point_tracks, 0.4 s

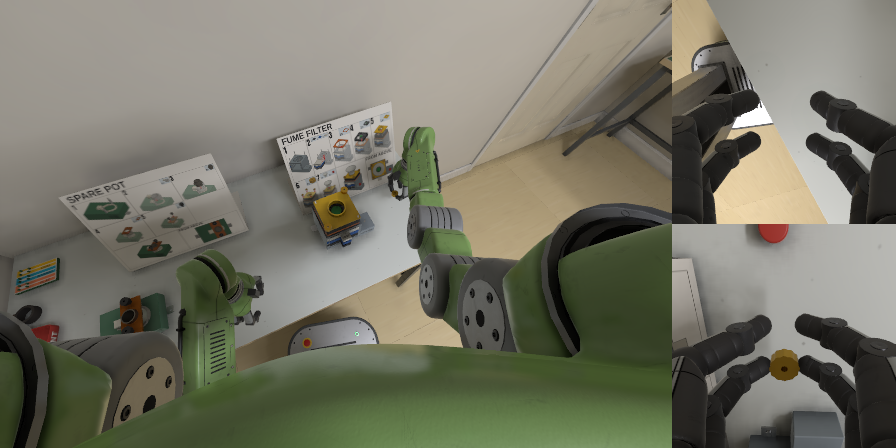R 239 -125 943, 0 44 90, 47 79 -39, 16, tips 18 -16 146, 18 16 147, -18 18 147, -18 -18 147. L -219 204 650, 0 45 89, 2 -89 45, 37, tips 19 26 146, 18 -26 147, -18 -26 147, -18 26 147. Base. Camera 853, 0 -45 -89
0: (406.4, 169.6, 0.835)
1: (395.5, 186.3, 0.950)
2: (400.9, 193.4, 0.936)
3: (0.018, -0.016, 0.146)
4: (0.018, 0.016, 0.147)
5: (-0.018, 0.018, 0.147)
6: (-0.018, -0.018, 0.147)
10: (234.1, 292.1, 0.543)
11: (252.5, 290.4, 0.663)
12: (248.8, 313.0, 0.637)
13: (0.019, 0.026, 0.146)
14: (0.018, -0.026, 0.147)
15: (-0.018, -0.026, 0.147)
16: (-0.018, 0.026, 0.147)
base: (0.000, 0.000, 0.000)

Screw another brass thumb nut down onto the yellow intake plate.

0: (400.7, 170.3, 0.807)
1: (389.6, 187.9, 0.921)
2: (396.7, 194.4, 0.908)
3: (0.018, -0.016, 0.147)
5: (-0.018, 0.011, 0.144)
6: (-0.018, -0.011, 0.145)
10: (234.1, 292.2, 0.543)
11: (252.5, 290.5, 0.662)
12: (248.8, 313.2, 0.637)
13: (0.019, 0.027, 0.146)
14: (0.018, -0.027, 0.147)
15: (-0.018, -0.026, 0.146)
16: (-0.018, 0.026, 0.146)
